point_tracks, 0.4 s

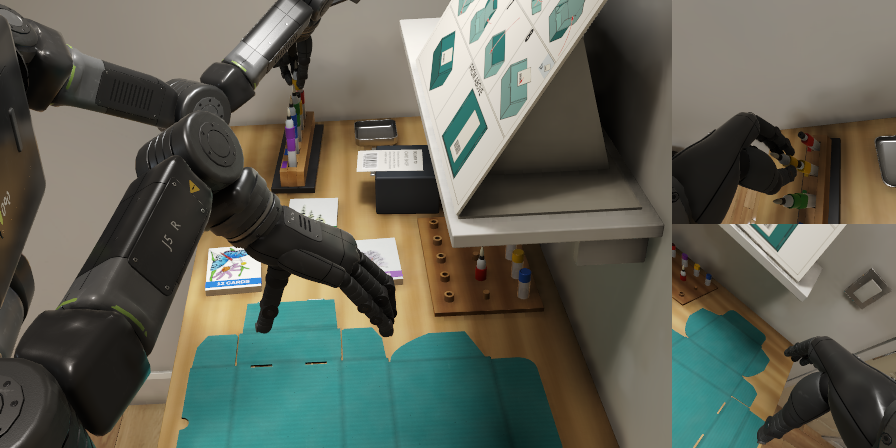R -13 93 868, 5 84 54, 99 -9 5, 96, tips 15 -12 123, 21 106 124, 4 106 125, -13 107 122, -28 104 102. L -75 -277 1657, 5 84 54, 53 44 -73, 10, tips 15 -33 124, 23 -59 126, 6 -58 125, -10 -42 59, -22 -40 53. Base. Camera 807, -5 -84 -54
0: (314.3, 214.2, 0.804)
1: (264.1, 321.2, 0.865)
2: (379.4, 309.9, 0.871)
3: (0.015, -0.012, 0.123)
4: (0.021, 0.106, 0.124)
5: (0.004, 0.106, 0.125)
6: (-0.013, 0.107, 0.122)
7: (-0.028, 0.104, 0.102)
10: (290.6, 16.8, 1.592)
11: (299.5, 80.3, 1.645)
12: (291.5, 75.3, 1.668)
13: (0.015, -0.033, 0.124)
14: (0.023, -0.059, 0.126)
15: (0.006, -0.058, 0.125)
16: (-0.010, -0.042, 0.059)
17: (-0.022, -0.040, 0.053)
base: (0.000, 0.000, 0.000)

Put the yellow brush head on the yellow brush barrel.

0: (314.4, 214.0, 0.804)
1: (264.1, 321.0, 0.866)
2: (379.4, 309.6, 0.872)
10: (290.6, 20.4, 1.596)
11: (298.0, 82.7, 1.654)
12: (292.9, 79.4, 1.668)
13: (0.016, -0.038, 0.123)
14: (0.023, -0.055, 0.125)
15: (0.006, -0.056, 0.125)
16: (-0.010, -0.041, 0.060)
17: (-0.021, -0.041, 0.054)
